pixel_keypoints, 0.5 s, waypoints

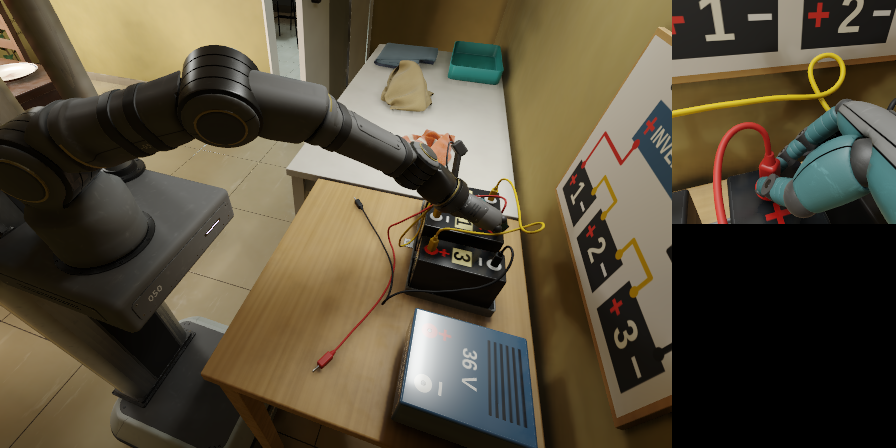R 304 1 615, 57 25 78, 56 58 -59, 0, tips 15 31 104, 13 49 105, 5 38 53. Base. Camera 545, 2 -71 -71

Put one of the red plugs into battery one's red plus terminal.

R643473499652497499659503505t502529485i506470483m500499501 B500500500
